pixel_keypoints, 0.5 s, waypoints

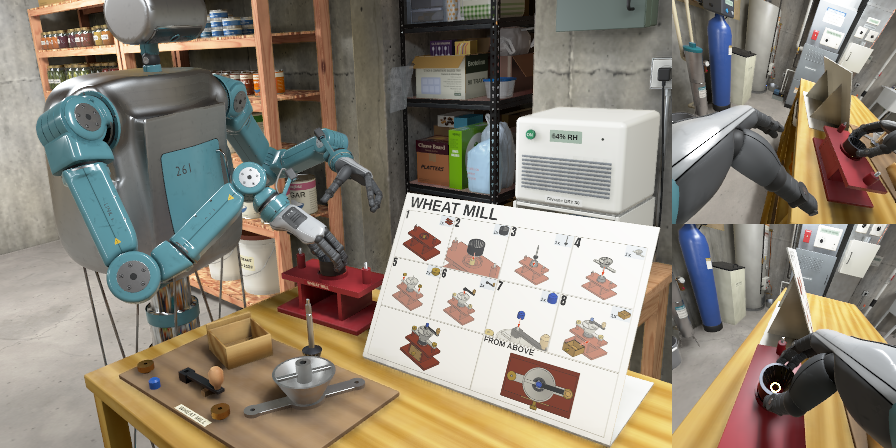R -12 71 1261, 45 72 53, 59 21 -78, 44, tips 15 17 124, 25 77 126, 6 77 125. L 30 -53 1481, -28 78 -56, -95 -12 30, 96, tips 15 12 123, 21 -106 124, 4 -106 125. Base. Camera 550, -7 -95 -29

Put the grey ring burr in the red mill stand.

R469485503487550495502559504t504527493i497486498m500488497 L525410500
